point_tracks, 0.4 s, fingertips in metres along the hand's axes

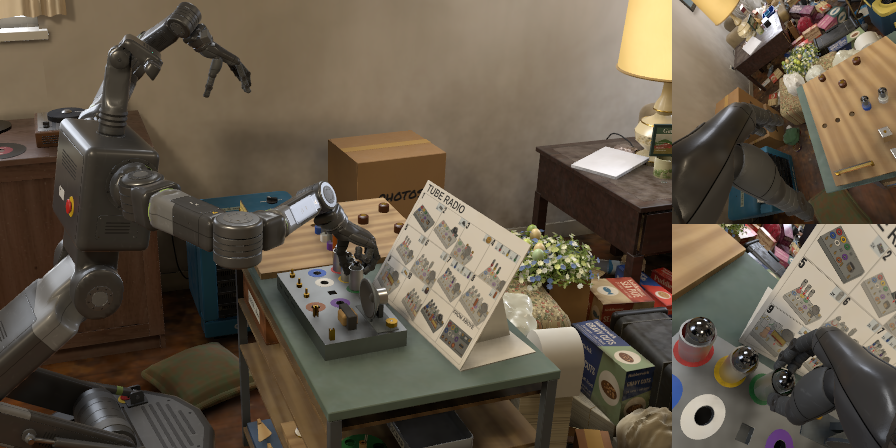R 48 105 2079, -1 92 40, 94 -12 31, 26, tips 15 25 124, 24 66 125, 6 67 125, -10 43 56, -22 41 51. L -294 -360 2379, -1 92 39, -88 18 -44, 96, tips 15 12 123, 21 -106 124, 4 -106 125, -13 -107 122, -28 -104 102. Base. Camera 1006, 1 -92 -39
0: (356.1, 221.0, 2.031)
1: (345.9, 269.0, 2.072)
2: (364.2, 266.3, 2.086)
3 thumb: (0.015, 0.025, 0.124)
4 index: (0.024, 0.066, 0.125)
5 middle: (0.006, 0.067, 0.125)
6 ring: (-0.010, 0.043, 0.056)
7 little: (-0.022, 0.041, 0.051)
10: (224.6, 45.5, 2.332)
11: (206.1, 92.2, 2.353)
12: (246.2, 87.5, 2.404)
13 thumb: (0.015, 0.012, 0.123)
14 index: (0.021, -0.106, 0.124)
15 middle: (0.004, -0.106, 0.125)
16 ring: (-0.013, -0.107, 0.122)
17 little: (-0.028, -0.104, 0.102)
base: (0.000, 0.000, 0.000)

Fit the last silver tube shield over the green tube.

0: (355.9, 223.6, 2.034)
1: (348.7, 271.0, 2.077)
2: (361.2, 269.1, 2.087)
3 thumb: (0.018, 0.053, 0.114)
4 index: (0.022, 0.052, 0.121)
5 middle: (0.006, 0.055, 0.120)
6 ring: (-0.010, 0.042, 0.056)
7 little: (-0.021, 0.041, 0.051)
10: (224.5, 45.5, 2.332)
11: (206.0, 92.3, 2.353)
12: (246.1, 87.5, 2.404)
base: (0.000, 0.000, 0.001)
